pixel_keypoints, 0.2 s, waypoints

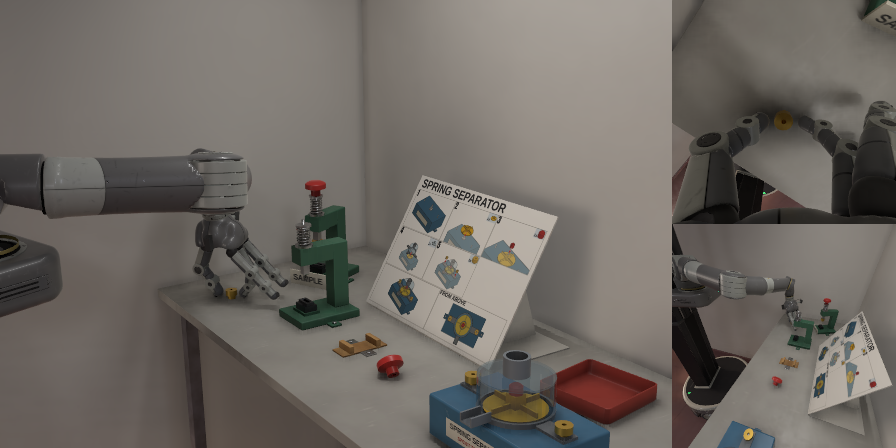R -234 142 2043, 13 91 39, 94 1 -33, 39, tips 0 -33 175, 30 114 166, 0 30 178, -30 117 164. Base. Camera 1528, -3 -96 -27

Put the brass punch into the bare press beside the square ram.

R380532490381595500407596499t500493501i500509492m500501500r500506495 B500500500
